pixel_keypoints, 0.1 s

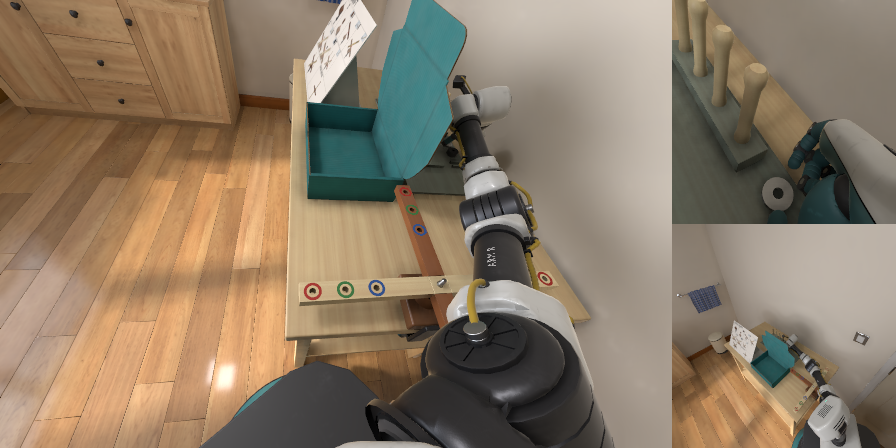R 368 -267 799, -34 36 87, 76 -44 48, 26, tips 16 18 106, 16 75 108, 6 44 74, -10 40 66, -21 39 59. Base. Head -40 42. Camera 435, 15 -60 -79

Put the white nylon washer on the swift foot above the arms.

R639340516604384514612378514t500500501i500500500m500500500r500500500l500500500 B500500500 E500500
